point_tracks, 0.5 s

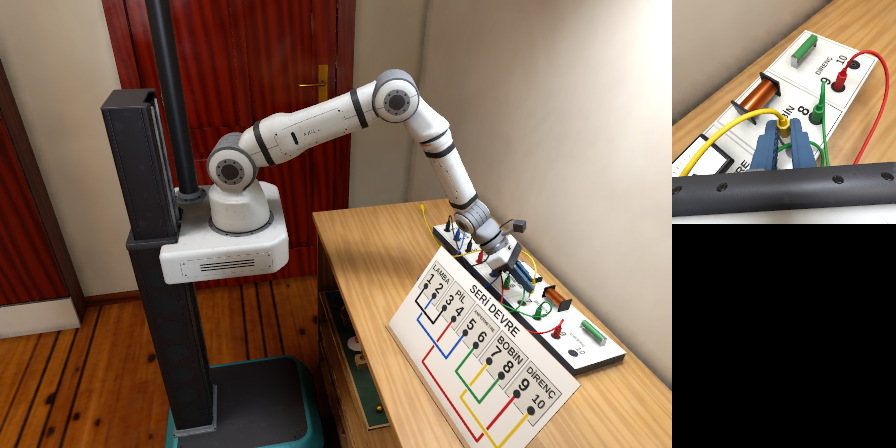R 487 152 1160, 64 76 0, -52 43 -74, 12. Base. Camera 817, 2 -85 -53
0: (497.4, 246.9, 1.160)
1: (529.4, 279.9, 1.171)
2: (526.8, 286.7, 1.148)
base: (0.000, 0.000, 0.000)

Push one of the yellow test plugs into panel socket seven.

0: (493.4, 248.8, 1.161)
1: (525.0, 282.9, 1.168)
2: (523.3, 287.2, 1.153)
